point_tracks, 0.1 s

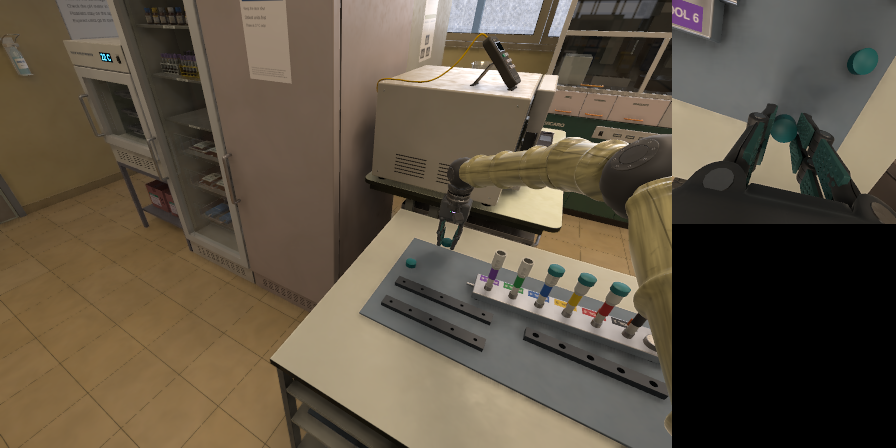R 358 49 1003, 1 83 56, -87 -27 41, 29. Base. Camera 672, 0 -83 -56
0: (454.6, 206.1, 0.936)
1: (454.5, 240.5, 0.993)
2: (439.1, 236.1, 1.013)
base: (0.000, 0.000, 0.000)

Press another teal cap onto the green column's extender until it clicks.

0: (466.1, 198.4, 0.890)
1: (463.8, 234.5, 0.949)
2: (450.5, 230.8, 0.965)
